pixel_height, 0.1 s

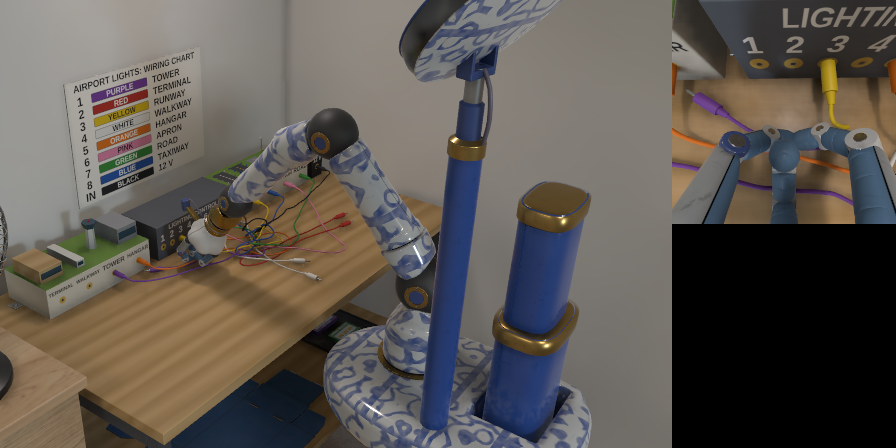R -310 952 1610, -49 80 34, 83 31 47, 11, tips 0 4 137, 8 13 135, 18 -10 95. Base. Camera 960, 2 46 89, 100 -4 0

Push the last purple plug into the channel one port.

R191257015497488496499t500503498i498494497m500500500 B500500500
